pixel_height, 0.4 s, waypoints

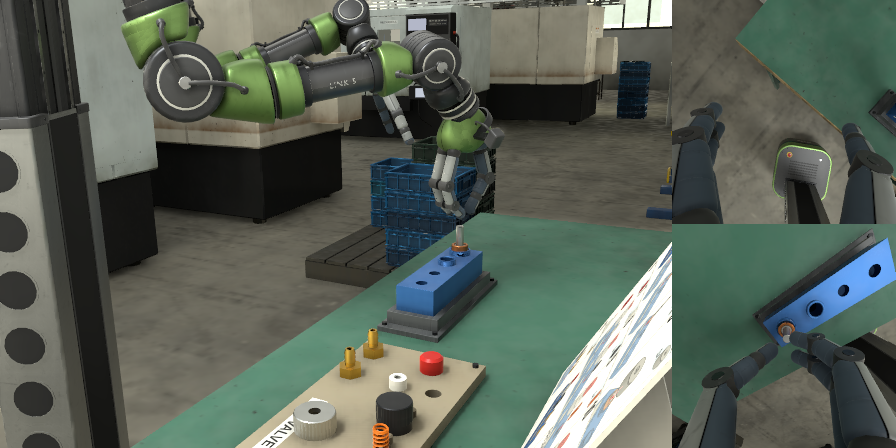R 190 257 1034, -1 100 0, -86 -1 -51, 13, tips 0 -15 145, 12 15 147, -12 15 147. L 122 178 1345, 37 93 7, 9 4 -100, 126, tips 0 75 145, 12 -74 147, -12 -74 147. Base. Camera 397, -1 26 97, 100 3 0

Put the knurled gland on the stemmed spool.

R460206140500490497511t500491500i500509500m500508500 L400130219500500500500 B500500500
